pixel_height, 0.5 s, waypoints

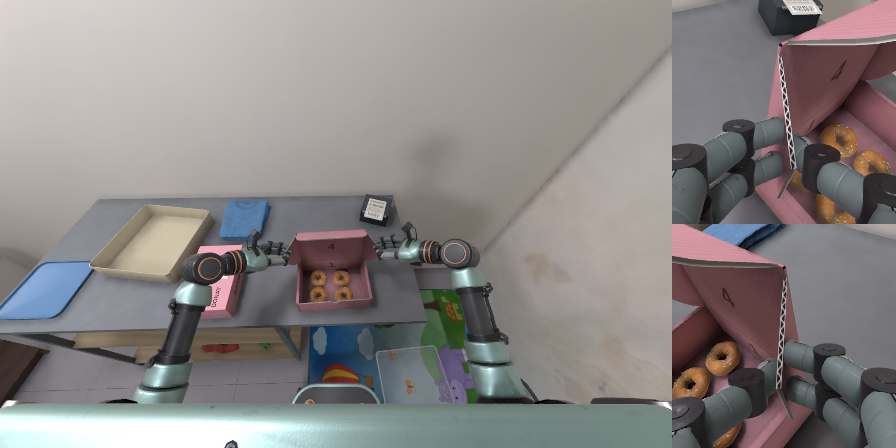R 132 575 392, -68 56 47, 65 15 75, 0, tips 0 -7 145, 12 6 146, -12 7 145. L -146 576 372, 62 56 55, 74 -16 -66, 0, tips 0 8 145, 12 -6 145, -12 -6 145. Base. Head 0 50. Camera 767, 1 77 64, 100 -1 0

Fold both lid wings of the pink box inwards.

R373247190497510507500t500525485i500480490m500482492 L289252190498491494501t500475484i500519490m500519491 B500500500 E496499
